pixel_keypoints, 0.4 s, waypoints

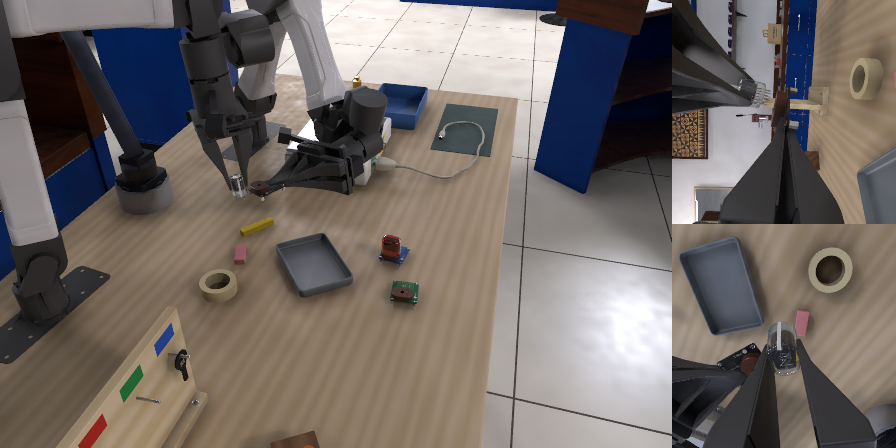R -144 -64 804, 12 86 50, -93 27 -23, 20. L -98 -65 876, -64 48 -60, 14 84 53, 1. Camera 581, -1 -82 -58

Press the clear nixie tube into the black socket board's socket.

R377317517406429516386439514 L483433468424481472422467477
